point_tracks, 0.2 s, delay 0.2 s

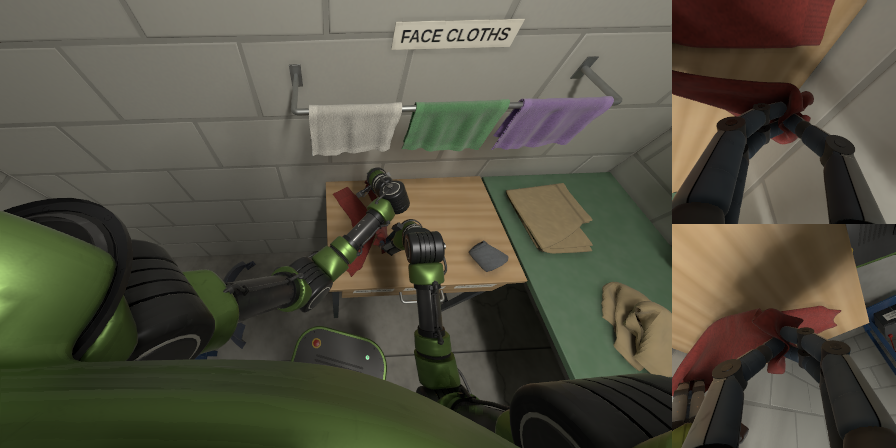R 165 63 783, -32 28 90, -50 76 -41, 0, tips 0 -8 145, 12 4 146, -12 5 146. L 148 -150 906, 7 -6 100, -51 -86 -2, 0, tips 0 7 145, 12 -6 147, -12 -5 147. Base. Head 14 60. Camera 1637, 0 -50 -87
0: (407.1, 233.4, 0.674)
1: (386.5, 239.8, 0.787)
2: (384.0, 244.6, 0.779)
3: (0.000, -0.008, 0.145)
4: (0.012, 0.004, 0.146)
5: (-0.012, 0.005, 0.146)
10: (377.3, 179.8, 0.786)
11: (372.5, 181.4, 0.906)
12: (375.1, 185.9, 0.906)
13: (0.000, 0.007, 0.145)
14: (0.012, -0.006, 0.147)
15: (-0.012, -0.005, 0.147)
base: (0.000, 0.000, 0.000)
head: (0.243, 1.046)

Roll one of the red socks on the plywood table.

0: (406.8, 233.4, 0.674)
1: (386.2, 239.8, 0.787)
2: (383.7, 244.6, 0.779)
3: (0.000, 0.019, 0.129)
4: (0.012, -0.016, 0.135)
5: (-0.012, -0.016, 0.135)
10: (377.0, 179.8, 0.786)
11: (372.2, 181.4, 0.906)
12: (374.9, 185.9, 0.906)
13: (0.000, -0.019, 0.129)
14: (0.012, 0.016, 0.136)
15: (-0.012, 0.015, 0.135)
base: (0.000, 0.001, 0.000)
